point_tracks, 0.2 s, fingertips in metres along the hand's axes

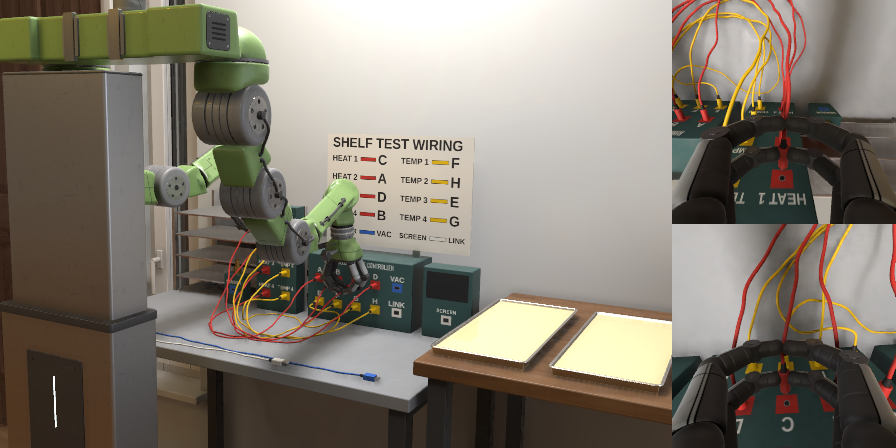R 24 177 1922, 5 97 25, -85 -9 52, 0, tips 19 -7 131, 18 6 130, -18 11 129, -18 -11 130. L -224 20 2043, 5 97 25, -87 -8 49, 0, tips 18 8 131, 18 -6 131, -18 -11 130, -18 11 130. Base. Camera 1351, 1 -99 -14
0: (342.1, 246.9, 1.893)
1: (347.7, 292.2, 1.917)
2: (341.1, 291.2, 1.928)
3 thumb: (0.019, -0.007, 0.131)
4 index: (0.018, 0.006, 0.130)
5 middle: (-0.018, 0.011, 0.129)
6 ring: (-0.018, -0.011, 0.130)
10: (249.8, 187.4, 2.014)
11: (250.0, 230.1, 2.048)
12: (256.0, 230.8, 2.038)
13 thumb: (0.018, 0.008, 0.131)
14 index: (0.018, -0.006, 0.131)
15 middle: (-0.018, -0.011, 0.130)
16 ring: (-0.018, 0.011, 0.130)
base: (0.000, 0.000, 0.000)

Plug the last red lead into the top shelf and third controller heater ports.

0: (342.5, 246.5, 1.895)
1: (348.1, 291.8, 1.919)
2: (341.4, 290.8, 1.930)
3 thumb: (0.019, 0.002, 0.125)
4 index: (0.018, -0.008, 0.121)
5 middle: (-0.018, -0.003, 0.122)
6 ring: (-0.018, 0.002, 0.122)
10: (250.3, 187.1, 2.015)
11: (250.6, 229.8, 2.050)
12: (256.6, 230.5, 2.040)
13 thumb: (0.018, -0.002, 0.124)
14 index: (0.018, 0.009, 0.121)
15 middle: (-0.018, 0.002, 0.123)
16 ring: (-0.018, -0.002, 0.123)
